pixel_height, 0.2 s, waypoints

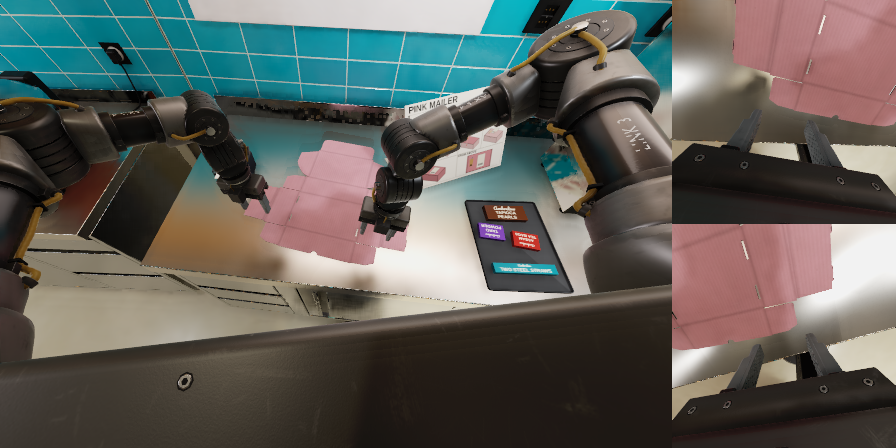R 107 586 313, -7 100 1, 97 7 -25, 60. L -230 586 398, 7 100 -2, 97 -7 -24, 60. Base. Camera 742, 0 86 50, 100 0 0

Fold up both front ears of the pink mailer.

R373237126 L258211126
